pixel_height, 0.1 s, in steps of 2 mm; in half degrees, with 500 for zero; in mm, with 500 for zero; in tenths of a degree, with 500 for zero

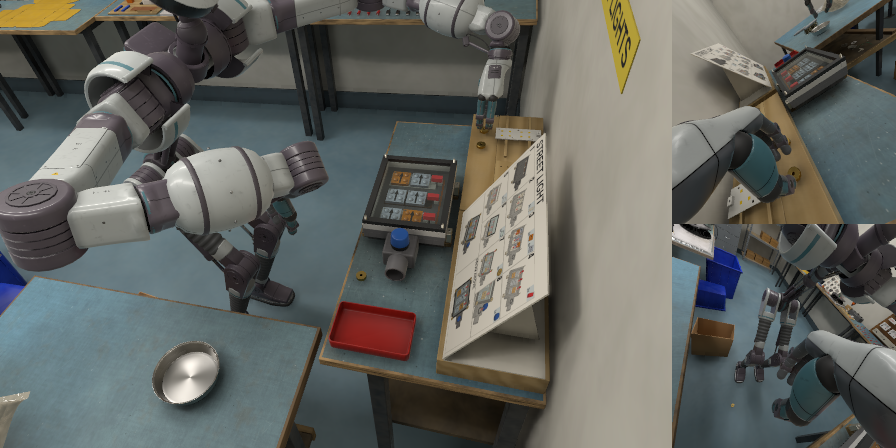R -216 801 809, 0 100 0, -56 0 83, 34, tips 21 31 153, 33 85 155, 9 85 154. L 346 866 1240, 0 100 0, 25 0 97, 35, tips 21 -31 153, 34 -86 155, 9 -86 154. Base. Camera 1769, -8 71 70, 99 12 0

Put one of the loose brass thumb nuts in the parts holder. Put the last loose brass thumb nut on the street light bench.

R285221484500500500499t500501500i500500500 L484106474500489500499t500500500i500500500m500500500 B500500500
